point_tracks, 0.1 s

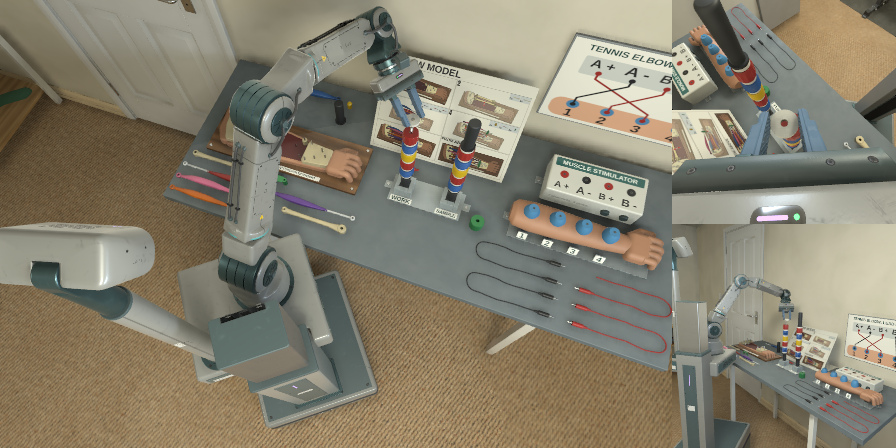R 183 -254 1144, 45 80 40, -83 54 -15, 32. Base. Camera 1324, -8 -39 -92
0: (391.3, 69.6, 1.097)
1: (420.6, 110.6, 1.148)
2: (402.9, 121.8, 1.141)
base: (0.000, 0.000, 0.000)

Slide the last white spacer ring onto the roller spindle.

0: (390.7, 73.2, 1.096)
1: (418.3, 115.2, 1.146)
2: (404.0, 124.3, 1.140)
